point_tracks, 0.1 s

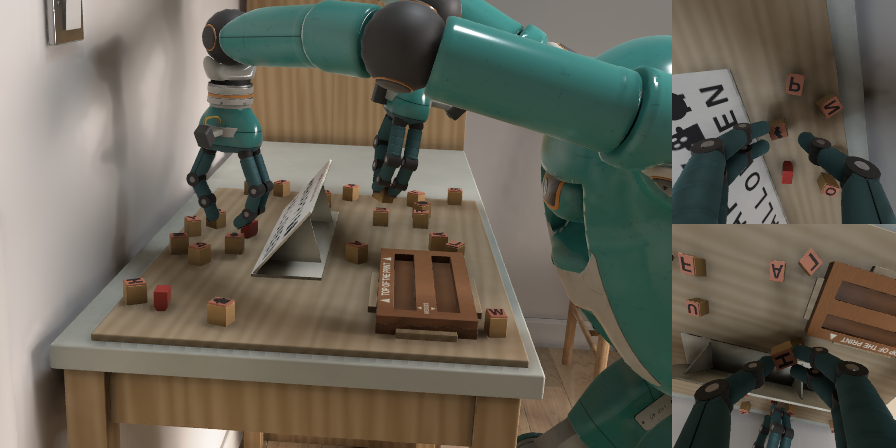R 65 -59 1169, -25 92 29, 22 34 -91, 17, tips 0 -18 145, 12 18 147, -12 14 146. L -147 -15 1175, -5 96 27, -92 -15 36, 30, tips 0 24 145, 12 -23 146, -12 -23 146. Base. Camera 382, 3 -96 -28
0: (407.1, 93.6, 1.134)
1: (379.2, 175.2, 1.186)
2: (386.6, 183.4, 1.152)
3: (0.000, -0.018, 0.145)
4: (0.012, 0.018, 0.147)
5: (-0.012, 0.014, 0.146)
10: (228.8, 124.5, 1.142)
11: (211.2, 209.2, 1.184)
12: (243.5, 214.6, 1.165)
13: (0.000, 0.024, 0.145)
14: (0.012, -0.023, 0.146)
15: (-0.012, -0.023, 0.146)
base: (0.000, 0.000, 0.000)

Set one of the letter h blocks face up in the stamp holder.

0: (438.0, 111.3, 1.107)
1: (404.0, 194.5, 1.149)
2: (414.6, 200.8, 1.133)
3: (0.000, -0.016, 0.145)
4: (0.012, 0.013, 0.146)
10: (228.9, 124.8, 1.142)
11: (211.1, 209.4, 1.184)
12: (243.7, 214.9, 1.165)
13: (0.000, 0.025, 0.146)
14: (0.012, -0.024, 0.147)
15: (-0.012, -0.024, 0.147)
